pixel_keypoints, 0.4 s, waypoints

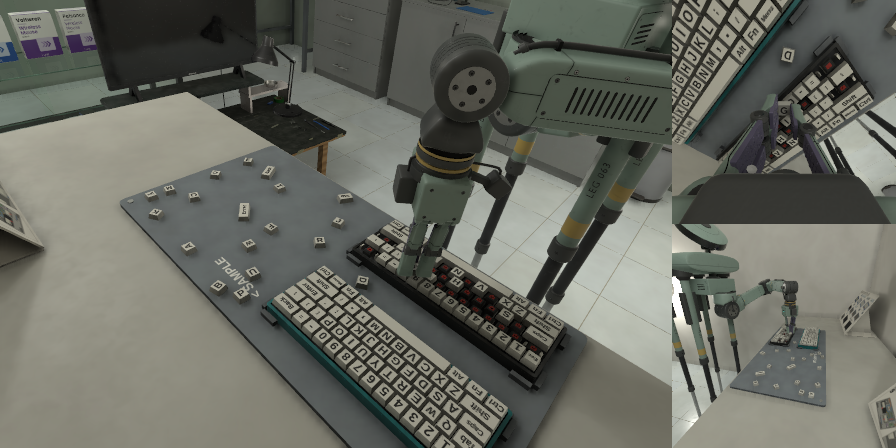R 107 47 548, -9 78 62, 0 -63 78, 15. Camera 440, 8 -78 -62

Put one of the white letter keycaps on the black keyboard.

R654458484634577494616557478
